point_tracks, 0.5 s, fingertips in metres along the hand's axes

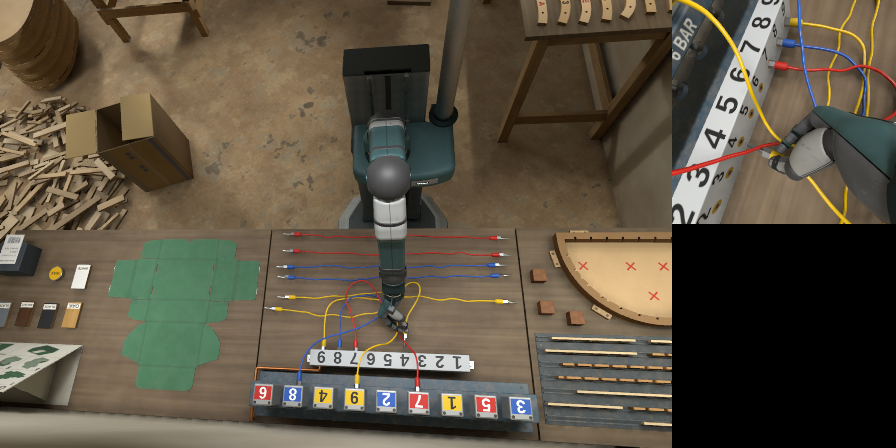R 207 325 1302, 62 75 26, -62 26 74, 0, tips 17 36 124, 17 57 125, 7 45 63. Base. Camera 1388, -14 -37 -92
0: (379.3, 301.2, 1.271)
1: (404.6, 328.1, 1.295)
2: (399.8, 328.5, 1.310)
3 thumb: (0.017, 0.036, 0.124)
4 index: (0.017, 0.057, 0.125)
5 middle: (0.007, 0.045, 0.063)
base: (0.000, 0.000, 0.000)

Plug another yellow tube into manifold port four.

0: (378.9, 302.9, 1.275)
1: (404.1, 329.7, 1.298)
2: (399.3, 330.2, 1.313)
3 thumb: (0.016, 0.044, 0.121)
4 index: (0.017, 0.048, 0.122)
